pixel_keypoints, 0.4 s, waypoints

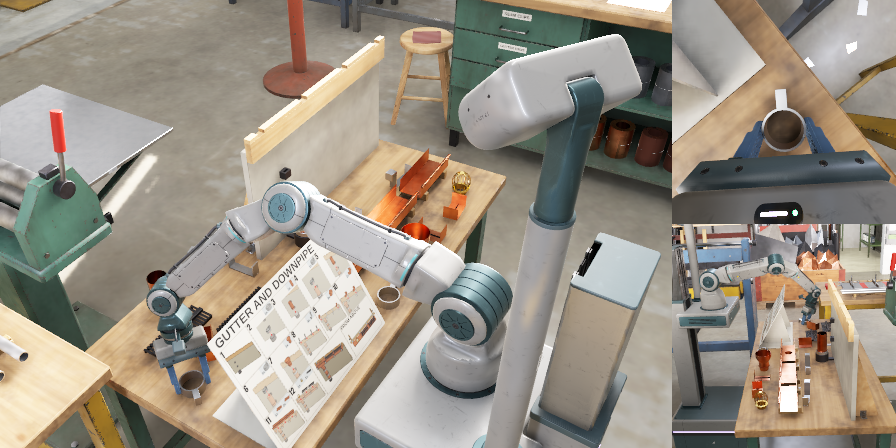R -322 355 1465, 16 91 38, -92 28 -29, 57. Base. Camera 1211, -4 -77 -64

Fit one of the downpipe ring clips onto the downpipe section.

R340641478368703478339718480
